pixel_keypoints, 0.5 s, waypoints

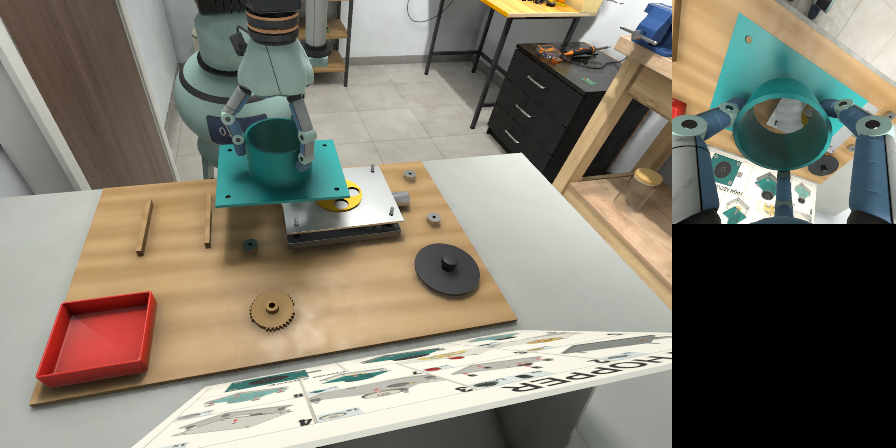R -82 -117 552, -5 71 70, 98 -9 17, 91, tips 0 -56 147, 45 26 147, -45 26 147. Base. Camera 470, 5 -70 -71

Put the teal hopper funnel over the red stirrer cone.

R507293577473406570532400562t500518499i476486496m523487496
